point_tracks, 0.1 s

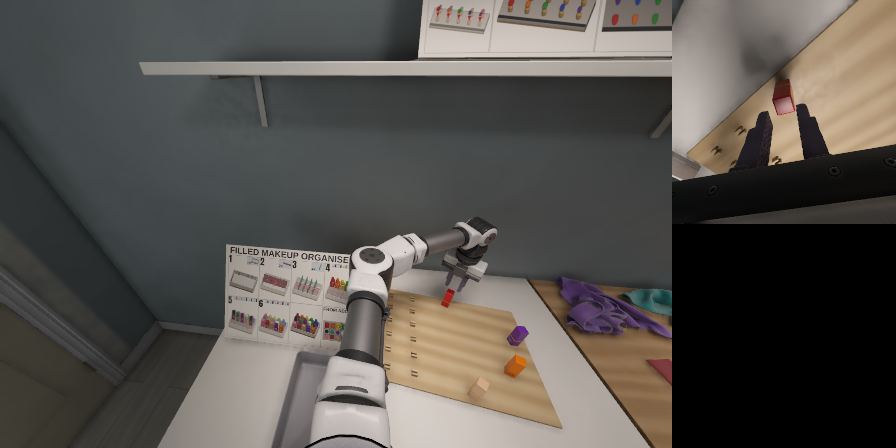R 395 203 750, -1 82 58, 74 39 -54, 27. Base. Camera 711, 0 -82 -57
0: (465.4, 257.6, 0.681)
1: (445.9, 280.0, 0.762)
2: (460.5, 287.6, 0.737)
base: (0.000, 0.000, 0.000)

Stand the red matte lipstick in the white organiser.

0: (463.5, 260.3, 0.688)
1: (444.2, 282.2, 0.770)
2: (459.7, 290.1, 0.743)
